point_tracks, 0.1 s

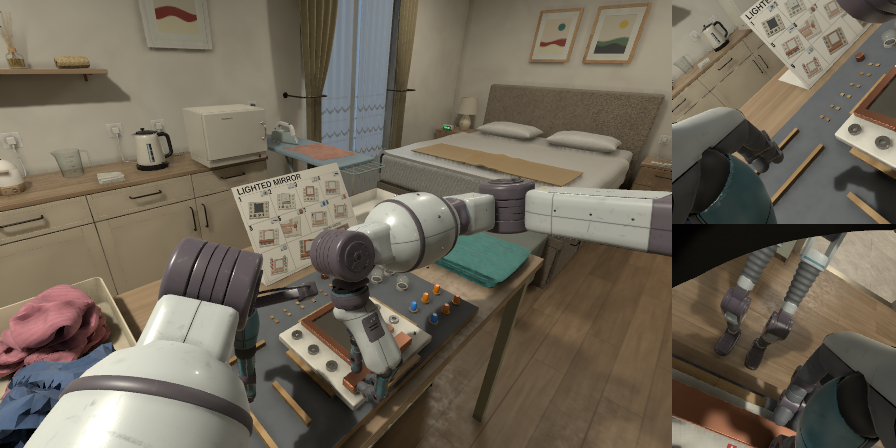R 52 282 637, -18 75 63, 56 61 -56, 11, tips 20 42 152, 29 72 153, 6 76 154. L -154 209 541, -2 90 44, 40 41 -82, 119, tips 21 12 152, 30 -128 154, 6 -128 154. Base. Camera 599, 2 -90 -44
0: (379.2, 337.6, 0.561)
1: (357.5, 364.8, 0.645)
2: (367.6, 379.0, 0.628)
3: (0.020, 0.042, 0.152)
4: (0.029, 0.072, 0.153)
5: (0.006, 0.076, 0.154)
10: (230.8, 292.5, 0.488)
11: (246.9, 388.0, 0.484)
12: (232.9, 324.4, 0.598)
13: (0.021, 0.012, 0.152)
14: (0.030, -0.128, 0.154)
15: (0.006, -0.128, 0.154)
base: (0.000, 0.000, 0.000)

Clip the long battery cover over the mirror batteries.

0: (379.0, 338.8, 0.562)
1: (359.2, 368.2, 0.643)
2: (365.6, 377.3, 0.632)
3: (0.025, 0.068, 0.142)
4: (0.029, 0.058, 0.147)
5: (0.007, 0.069, 0.151)
10: (230.6, 292.7, 0.489)
11: (246.7, 388.1, 0.484)
12: (232.7, 324.6, 0.598)
13: (0.022, 0.012, 0.152)
